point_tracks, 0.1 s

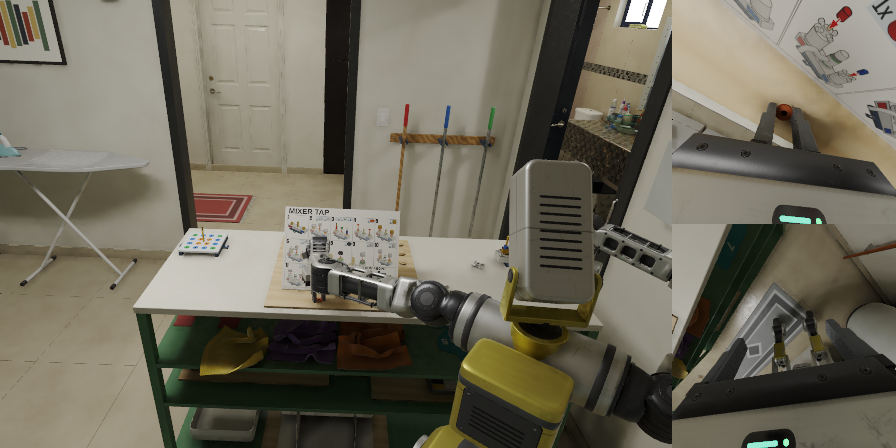R 605 195 1151, -3 90 44, 78 30 -55, 110. L -60 259 1524, -3 90 44, 93 -14 34, 22. Base. Camera 927, 3 -90 -44
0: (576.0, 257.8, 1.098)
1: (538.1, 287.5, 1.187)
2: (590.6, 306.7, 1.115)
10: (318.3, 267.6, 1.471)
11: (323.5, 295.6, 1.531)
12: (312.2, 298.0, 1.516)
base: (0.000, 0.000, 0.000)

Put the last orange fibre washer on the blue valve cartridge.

10: (318.3, 267.6, 1.471)
11: (322.7, 295.8, 1.530)
12: (313.0, 297.8, 1.517)
